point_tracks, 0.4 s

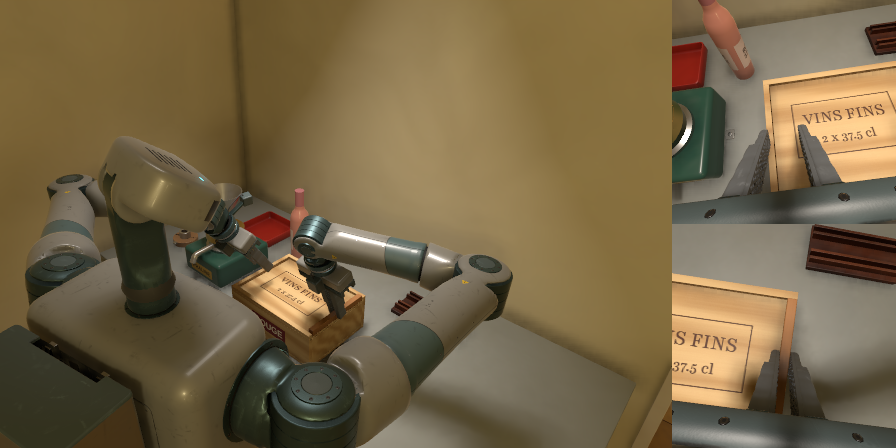R 3 207 1204, 19 70 69, 75 35 -56, 13. L -194 100 1302, 35 50 79, 75 35 -56, 39. Base. Camera 894, 3 -87 -50
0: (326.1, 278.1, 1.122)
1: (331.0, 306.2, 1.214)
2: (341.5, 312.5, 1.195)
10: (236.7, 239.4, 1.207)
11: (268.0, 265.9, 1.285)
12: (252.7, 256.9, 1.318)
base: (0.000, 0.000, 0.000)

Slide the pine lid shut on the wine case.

0: (325.8, 278.1, 1.122)
1: (327.8, 304.5, 1.219)
2: (344.1, 314.3, 1.190)
10: (236.6, 239.5, 1.207)
11: (267.9, 265.9, 1.285)
12: (252.6, 256.9, 1.319)
